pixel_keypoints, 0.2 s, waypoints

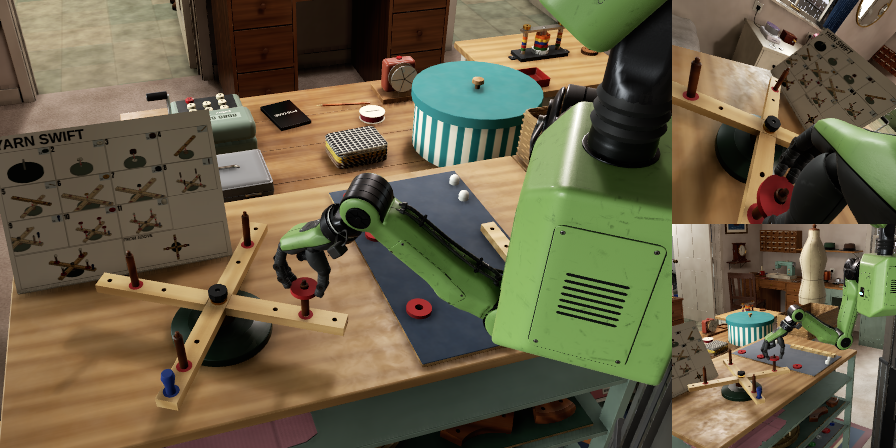R -56 100 1195, -1 80 59, -87 -31 39, 42, tips 15 15 124, 24 71 125, 7 72 125, -10 43 56. Base. Camera 947, 1 -80 -60

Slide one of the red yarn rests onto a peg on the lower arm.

R465518512477609514454594508t501510499i499494499m500496499r500500501 B500500500
